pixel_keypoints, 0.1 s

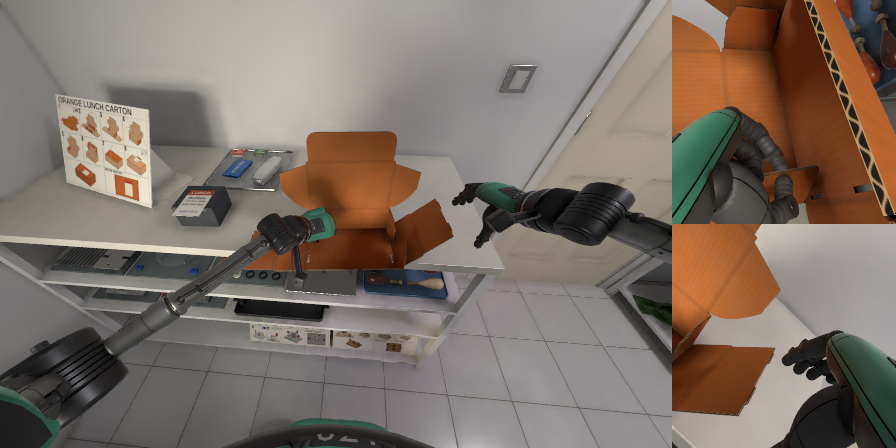R 288 -7 528, -4 48 87, -15 -87 47, 90, tips 15 -6 124, 21 100 126, 4 99 125, -12 100 122, -28 98 105. L -55 24 674, -23 9 97, -93 26 -25, 0, tips 17 -40 106, 19 -54 108, 6 -46 61, -10 -43 56, -22 -42 51. Base. Head 3 43. Camera 1426, 0 -71 -70

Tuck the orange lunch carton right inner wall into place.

R674474515643542540628477510t500500500m500500500r500500500l500501499 L488508506476514505483511505t506481488i504515488m500502502r500500500l500500500
